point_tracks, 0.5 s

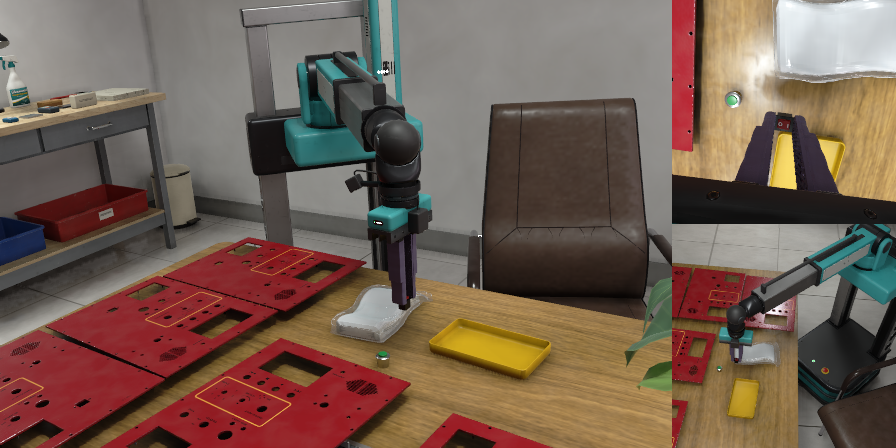R 118 121 1191, 7 94 33, 61 -30 73, 20. Camera 612, -8 -94 -32
0: (400.2, 227.8, 1.151)
1: (396.7, 297.0, 1.176)
2: (409.1, 288.4, 1.205)

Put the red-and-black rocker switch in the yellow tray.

0: (475.5, 238.8, 1.118)
1: (473.4, 307.6, 1.149)
2: (479.1, 302.9, 1.164)
